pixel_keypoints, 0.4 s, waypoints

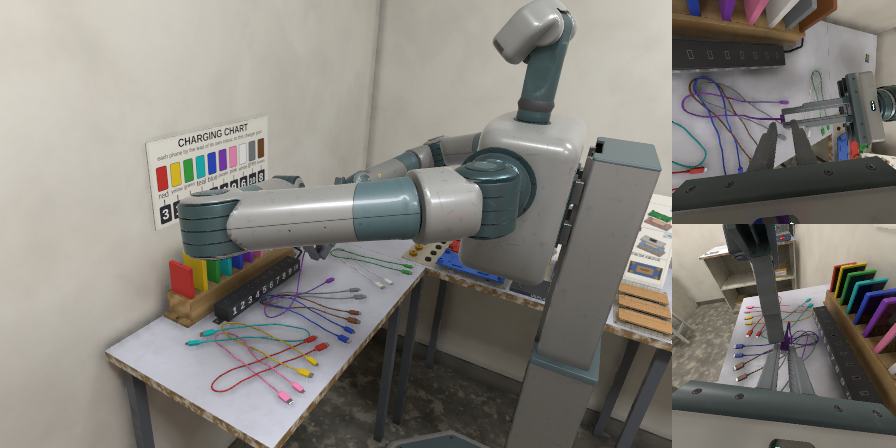R -44 83 1269, -44 79 -43, -76 -7 65, 15. L -51 72 1232, 24 57 79, 44 -79 43, 26. Base. Camera 733, 6 -91 -41

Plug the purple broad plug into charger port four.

R502493500486543504481541496 L464502512480528511473548511 B500500500
